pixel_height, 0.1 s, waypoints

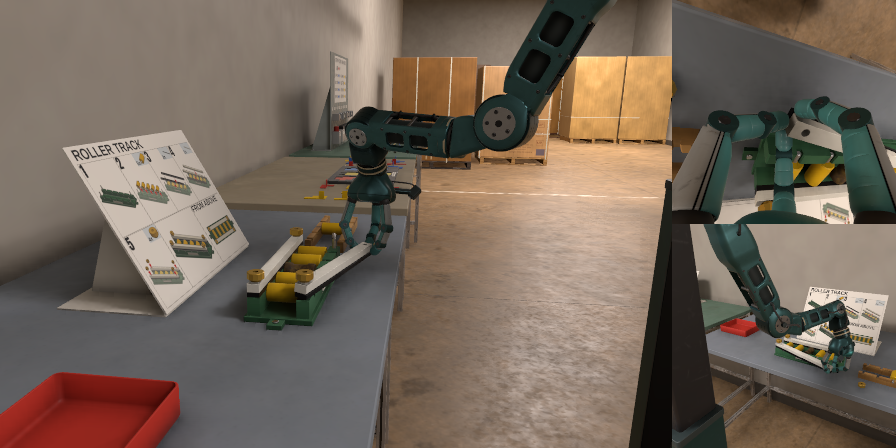R 65 308 1084, -8 98 -21, -36 -22 -91, 13, tips 0 -3 144, 18 11 152, -17 10 151. Base. Camera 349, 0 23 97, 100 0 0

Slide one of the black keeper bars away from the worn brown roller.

R366246042502500500518t500483505i508505500m491505501 B500500500
